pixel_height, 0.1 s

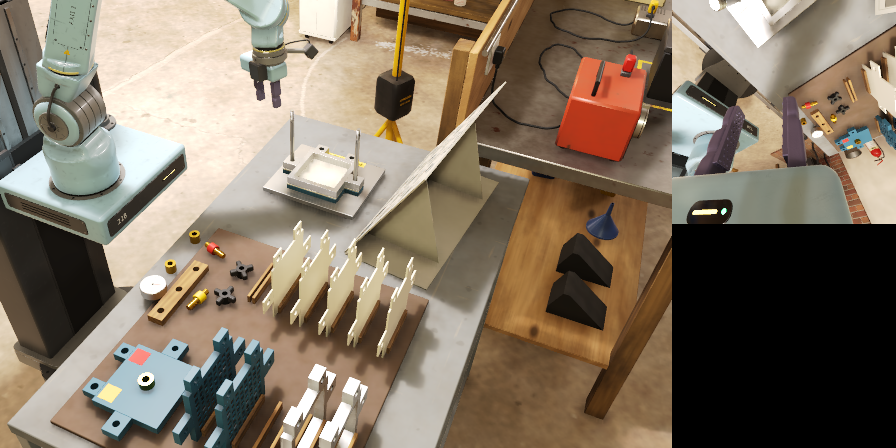R -98 705 1170, 9 99 -8, 69 -12 -72, 42. Base. Camera 962, 3 66 75, 100 -4 0

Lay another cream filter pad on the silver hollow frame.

R262107264515508484500 B500500500
